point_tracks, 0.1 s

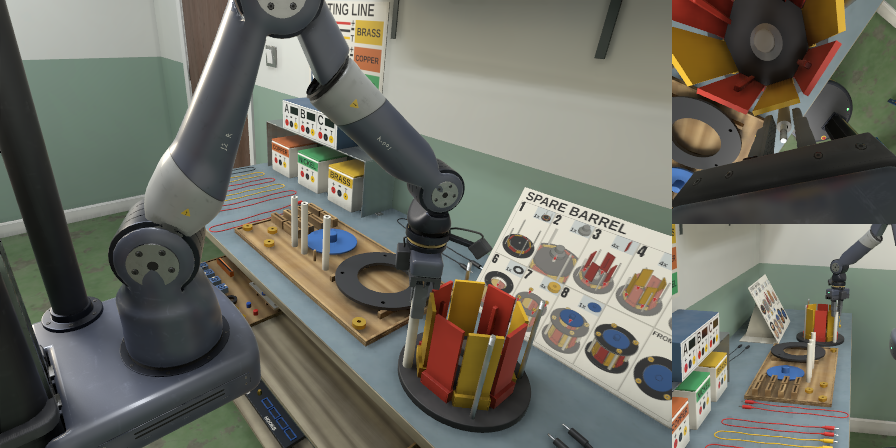R 141 142 737, -4 89 45, -12 44 -89, 26. Base. Camera 605, 4 -89 -45
0: (424.9, 244.1, 0.683)
1: (415.3, 296.3, 0.757)
2: (416.6, 312.4, 0.716)
base: (0.000, 0.000, 0.000)

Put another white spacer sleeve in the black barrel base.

0: (426.5, 234.7, 0.676)
1: (416.6, 288.2, 0.750)
2: (418.0, 304.1, 0.709)
